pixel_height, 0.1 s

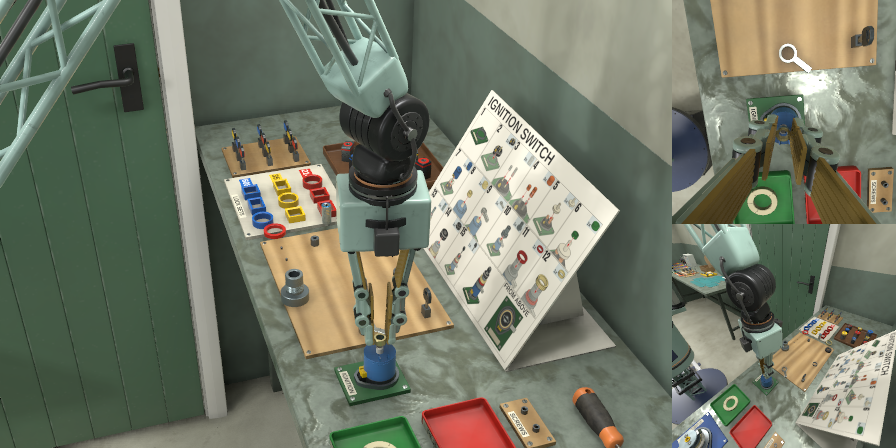R 51 844 1006, -1 100 1, 100 0 7, 18. Base. Camera 938, -1 55 83, 100 2 0

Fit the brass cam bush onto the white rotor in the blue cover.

R379326093499500499497 B500500500
